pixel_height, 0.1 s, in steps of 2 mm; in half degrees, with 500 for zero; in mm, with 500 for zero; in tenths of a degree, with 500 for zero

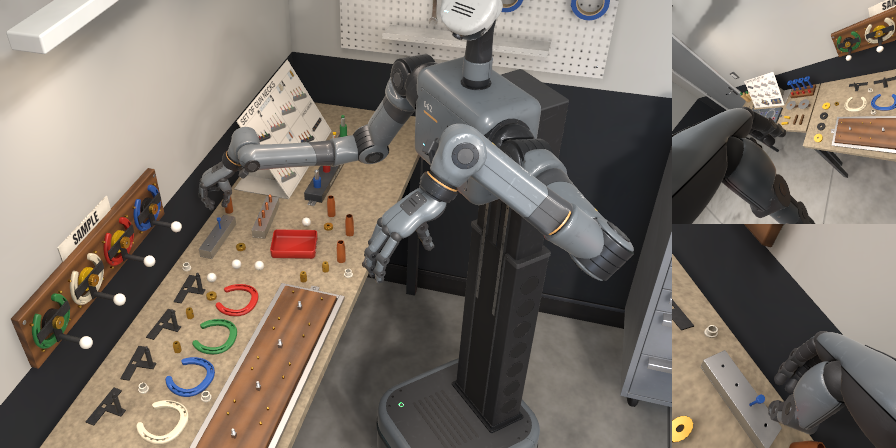R -389 1338 1780, 1 100 1, -100 1 -2, 20, tips 17 29 123, 25 65 125, 6 65 125, -13 40 67. L 84 887 1016, 0 100 0, 89 0 45, 96, tips 17 13 122, 29 -106 123, 6 -107 125, -18 -107 121. Base. Camera 2318, -2 63 78, 100 3 0

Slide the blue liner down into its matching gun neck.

R217205486500500500499t500500500i500500500m500500500r500500500 L399254715 B500500500
